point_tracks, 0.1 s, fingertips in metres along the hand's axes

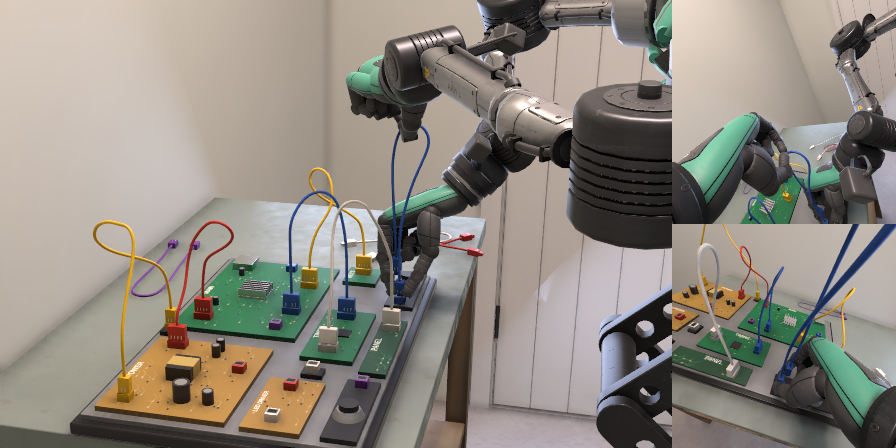R 79 76 1219, -14 99 -4, -95 -13 28, 0, tips 17 36 124, 16 56 126, 7 45 63, -11 43 56, -22 42 51. L 75 -111 1157, 6 65 76, 35 70 -62, 0, tips 17 -40 107, 19 -52 108, 7 -44 67, -10 -41 60, -21 -40 54. Base. Camera 514, 0 -95 -32
0: (412.4, 188.7, 1.224)
1: (406.7, 285.5, 1.216)
2: (391.0, 283.1, 1.222)
3 thumb: (0.017, 0.036, 0.124)
4 index: (0.016, 0.056, 0.126)
5 middle: (0.007, 0.045, 0.063)
6 ring: (-0.011, 0.043, 0.056)
7 little: (-0.022, 0.042, 0.051)
10: (397.6, 49.0, 1.066)
11: (402.3, 134.1, 1.151)
12: (395.6, 123.3, 1.163)
13 thumb: (0.017, -0.040, 0.107)
14 index: (0.019, -0.052, 0.108)
15 middle: (0.007, -0.044, 0.067)
16 ring: (-0.010, -0.041, 0.060)
17 little: (-0.021, -0.040, 0.054)
base: (0.000, 0.000, 0.000)

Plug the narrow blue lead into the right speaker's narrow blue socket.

0: (413.6, 194.5, 1.229)
1: (408.8, 291.0, 1.221)
2: (393.2, 288.8, 1.226)
3 thumb: (0.019, 0.064, 0.111)
4 index: (0.022, 0.027, 0.111)
5 middle: (0.007, 0.045, 0.062)
6 ring: (-0.011, 0.043, 0.055)
10: (396.9, 49.0, 1.066)
11: (401.7, 134.1, 1.151)
12: (395.0, 123.2, 1.164)
13 thumb: (0.018, -0.044, 0.104)
14 index: (0.020, -0.049, 0.106)
